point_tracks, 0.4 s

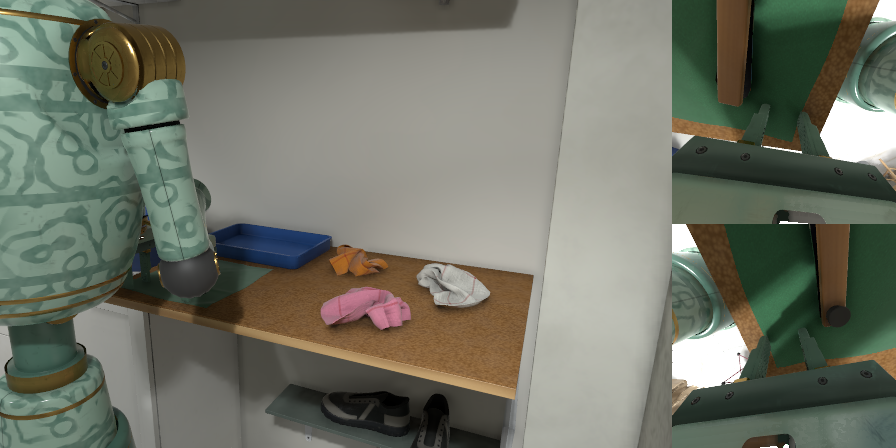R -314 150 1089, -2 97 26, 43 -22 87, 40. L -468 132 1159, -1 97 25, -43 23 -87, 40. Base. Camera 440, 1 -97 -25
0: (189.9, 239.0, 1.058)
1: (183.4, 295.7, 1.062)
2: (202.1, 286.4, 1.115)
10: (131.6, 230.0, 1.129)
11: (126.4, 283.2, 1.133)
12: (146.4, 275.0, 1.186)
base: (0.000, 0.000, 0.000)

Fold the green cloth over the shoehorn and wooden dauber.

0: (189.8, 241.8, 1.059)
1: (183.4, 298.4, 1.064)
2: (202.1, 288.9, 1.116)
10: (131.8, 232.2, 1.130)
11: (126.7, 285.4, 1.135)
12: (146.6, 277.0, 1.187)
